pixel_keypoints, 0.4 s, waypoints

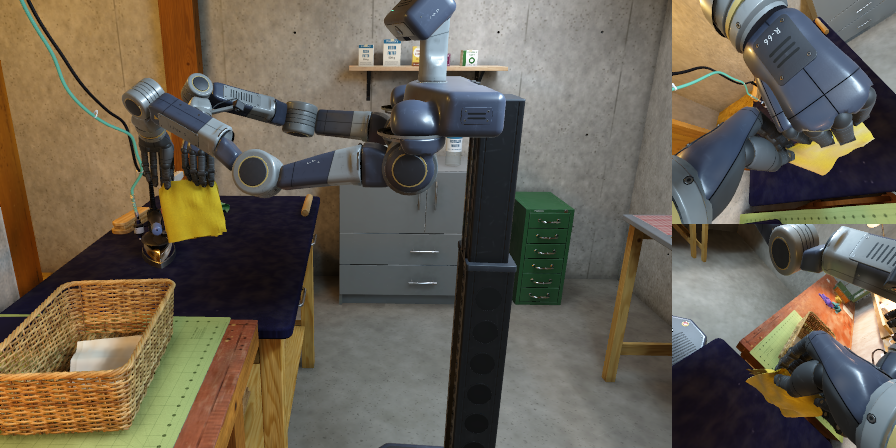R -312 -105 1291, 1 94 33, 20 32 -93, 0, tips 15 38 125, 21 52 125, 3 49 126, -13 47 122, -28 49 109. L -409 -101 1276, 0 95 31, 19 30 -93, 0, tips 16 -37 126, 22 -51 126, 4 -52 126, -13 -47 121, -28 -49 109. Base. Camera 1511, 0 -95 -32

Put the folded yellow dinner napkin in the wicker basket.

R369362502373433501373436501t502517494i499492497m501495498r500501500l500501500 L327362502331438501332435501t501480493i498511496m500505497r500500500l500500500 B500517500
